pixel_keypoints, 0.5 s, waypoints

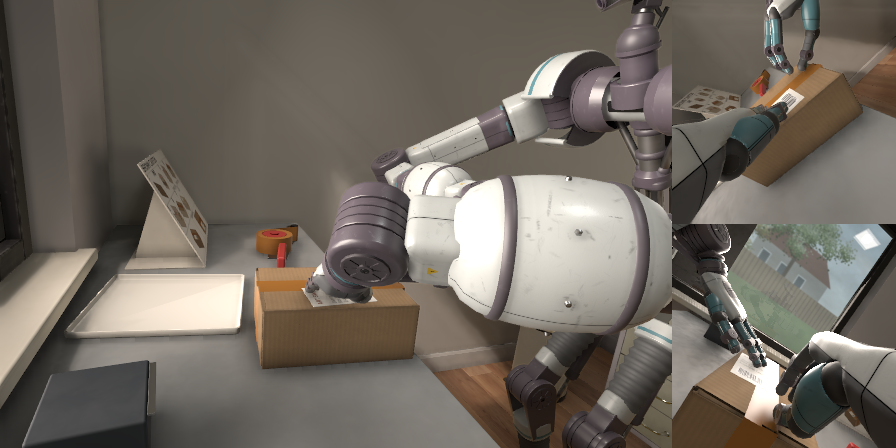R 87 83 780, -58 81 7, -78 -53 -34, 12, tips 22 44 152, 30 76 154, 6 76 154. L -12 179 595, -22 93 31, 17 35 -92, 36, tips 72 -128 92, 38 -178 118, 6 -190 125. Base. Camera 1177, 7 -97 -25

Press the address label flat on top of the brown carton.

R579491500550573503535558499t499491502 L509569522498693520492671494t499499500i500503503m501513513 B500500500
